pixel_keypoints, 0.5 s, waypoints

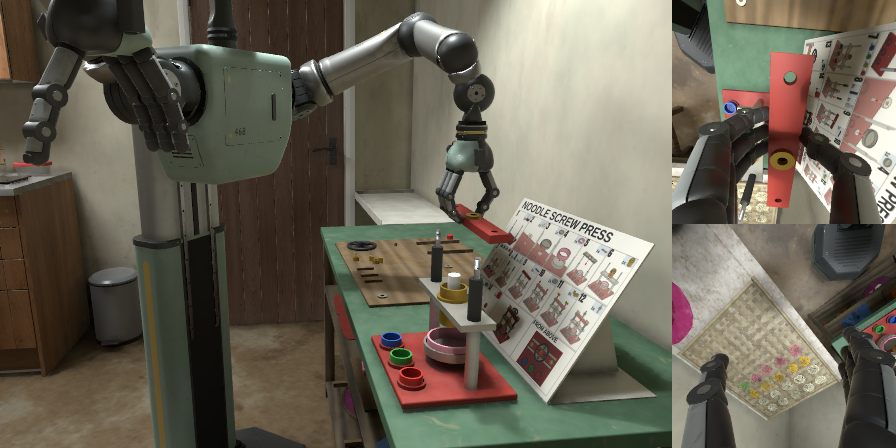R -228 -83 507, 1 97 22, 49 -20 85, 126, tips 0 -75 145, 23 74 147, 0 74 147, -23 74 147. L 265 -23 1014, 0 97 23, 99 -3 13, 30, tips 0 25 144, 23 -23 146, 0 -23 147, -23 -23 147. Base. Camera 469, -1 -98 -22

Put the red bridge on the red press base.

R262188499204383500331371500 L634390372639491374621491375t500475490i500514496m500514495r500514495 B500500500
